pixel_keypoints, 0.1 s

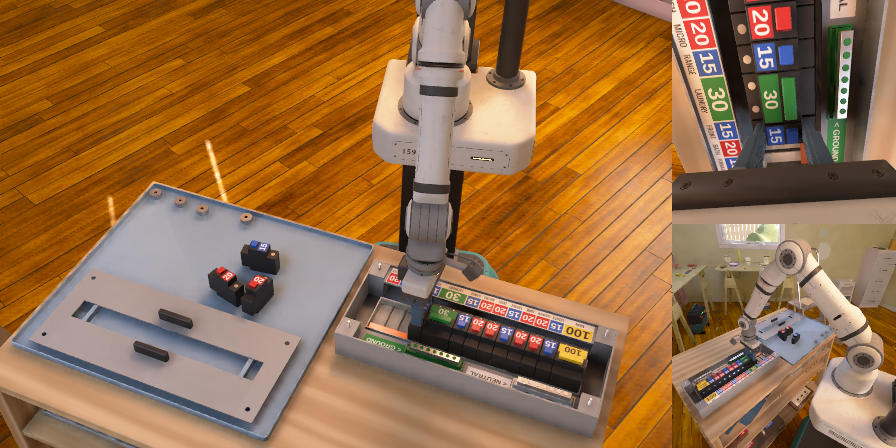R 156 157 1486, 2 74 68, -40 63 -67, 39. Base. Camera 2003, -2 -73 -68

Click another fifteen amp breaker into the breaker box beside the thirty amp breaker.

R588567507588620504579648509 B500500500
